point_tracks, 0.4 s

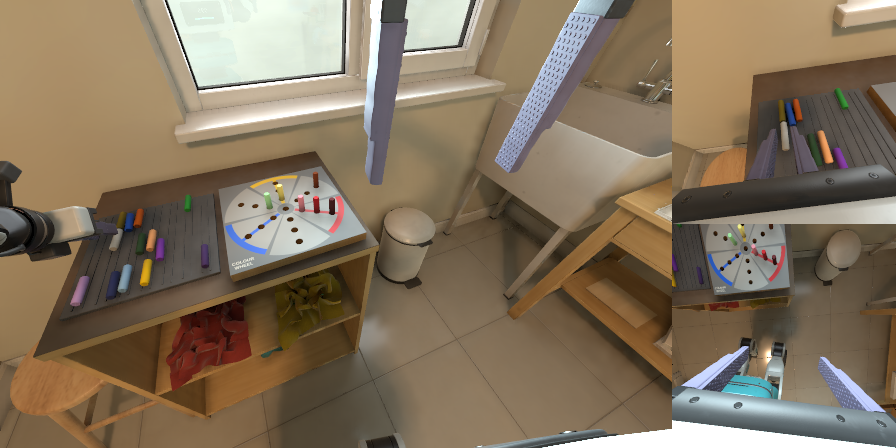R 105 -60 238, 0 71 71, 99 -10 11, 128. L -504 17 531, -26 4 96, 93 -27 26, 24. Base. Camera 450, 0 -70 -71
0: (505.3, -11.1, 0.153)
1: (369.3, 166.8, 0.230)
2: (514.4, 154.9, 0.246)
10: (53.3, 230.3, 0.415)
11: (112.3, 227.9, 0.537)
12: (88.0, 233.7, 0.525)
base: (0.000, 0.000, 0.000)

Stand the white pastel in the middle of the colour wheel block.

0: (505.4, -10.8, 0.153)
1: (369.5, 166.9, 0.230)
2: (514.5, 154.9, 0.246)
10: (53.9, 232.3, 0.417)
11: (112.3, 229.2, 0.538)
12: (88.1, 234.9, 0.527)
